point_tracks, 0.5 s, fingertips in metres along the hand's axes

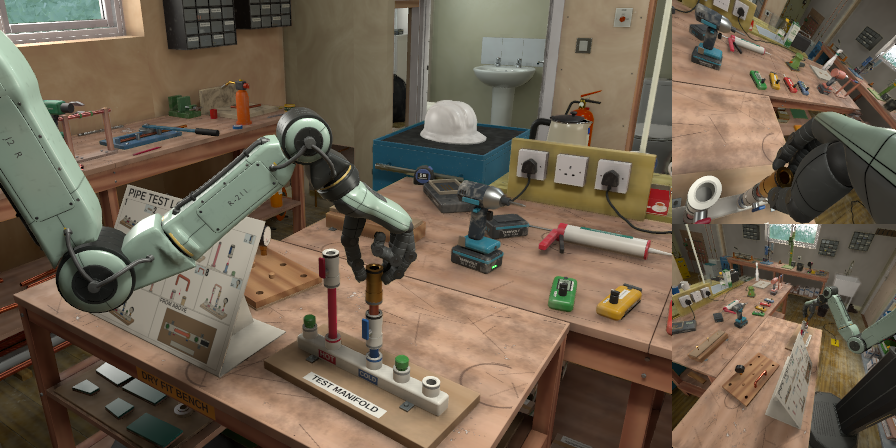R 63 76 956, -4 92 38, 98 -4 19, 21, tips 20 34 148, 31 74 150, 7 73 149, -14 52 67. Base. Camera 1516, -2 -93 -37
0: (378.9, 200.5, 0.910)
1: (361.8, 270.5, 0.952)
2: (386.1, 269.3, 0.959)
3 thumb: (0.020, 0.034, 0.148)
4 index: (0.031, 0.074, 0.150)
5 middle: (0.007, 0.073, 0.149)
6 ring: (-0.014, 0.052, 0.067)
base: (0.000, 0.000, 0.000)

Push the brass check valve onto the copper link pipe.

0: (379.3, 199.5, 0.910)
1: (356.8, 269.8, 0.950)
2: (390.9, 268.2, 0.961)
3 thumb: (0.019, 0.025, 0.148)
4 index: (0.031, 0.086, 0.150)
5 middle: (0.008, 0.085, 0.149)
6 ring: (-0.014, 0.050, 0.072)
